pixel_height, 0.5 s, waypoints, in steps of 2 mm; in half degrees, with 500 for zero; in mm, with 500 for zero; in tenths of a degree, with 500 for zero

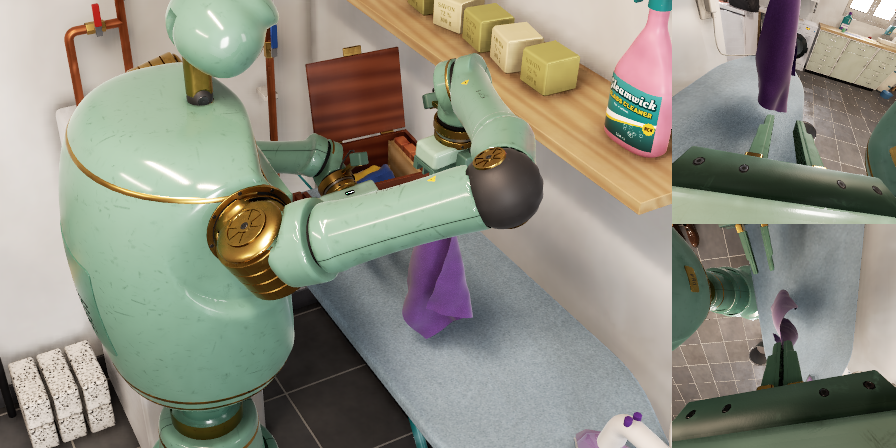R 160 826 1223, -6 100 7, 83 0 57, 2. L 61 994 1332, 48 39 -78, -85 -1 -53, 28. Base. Camera 2016, -1 58 82, 100 1 0

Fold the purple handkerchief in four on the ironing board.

R447199595499473499502 L378246511499504499500
